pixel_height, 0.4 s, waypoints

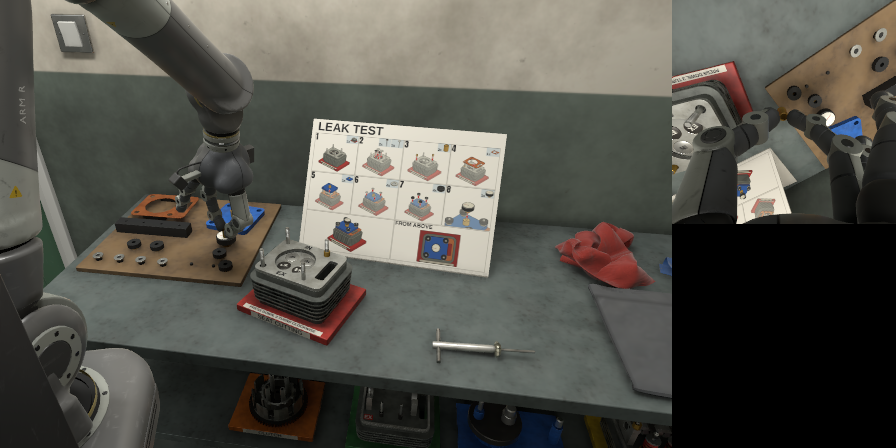R -214 476 785, -11 99 12, -72 -16 68, 7, tips 0 -17 175, 30 104 172, 0 14 178, -30 103 172. Base. Camera 622, 0 52 86, 100 0 0

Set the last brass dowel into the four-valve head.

R254225180499517500493t500505498i500497502m500493497r500497501 B500500500
